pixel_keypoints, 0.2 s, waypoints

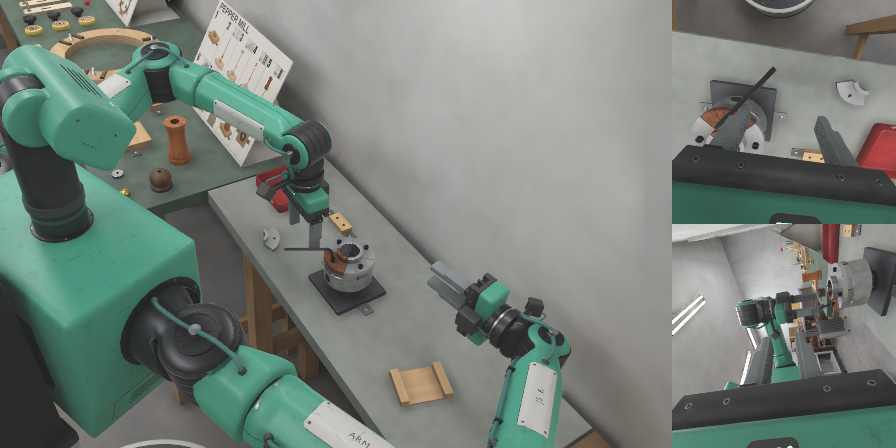R 172 89 1060, -67 -53 52, -6 74 67, 26. L -64 14 1253, -5 75 66, -50 -59 63, 75. Base. Camera 1855, 5 -75 -66

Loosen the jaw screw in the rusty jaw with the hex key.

R657639499602562500598591500 L490467463475516466497563464 B501500500
